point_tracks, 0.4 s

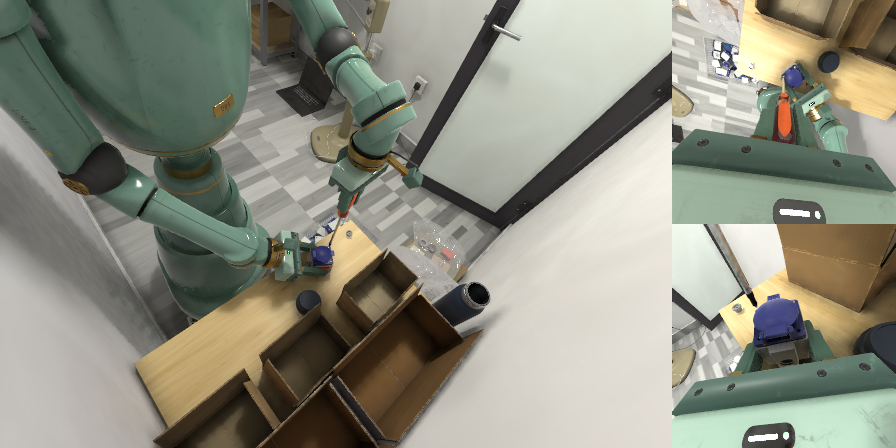R -39 95 774, 80 20 56, 15 85 -51, 51. L 24 -44 601, -20 54 82, -66 54 -52, 23. Base. Camera 1461, 20 -54 -82
0: (277.0, 253.4, 0.706)
1: (318.1, 247.8, 0.792)
2: (321.6, 273.2, 0.756)
10: (364.6, 157.5, 0.503)
11: (340.3, 206.4, 0.590)
12: (354.1, 195.7, 0.612)
base: (0.000, 0.000, 0.000)

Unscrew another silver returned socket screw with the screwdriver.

0: (277.0, 253.3, 0.706)
1: (318.3, 249.5, 0.790)
2: (321.2, 271.3, 0.758)
10: (362.9, 158.1, 0.501)
11: (341.1, 200.3, 0.598)
12: (350.9, 202.7, 0.600)
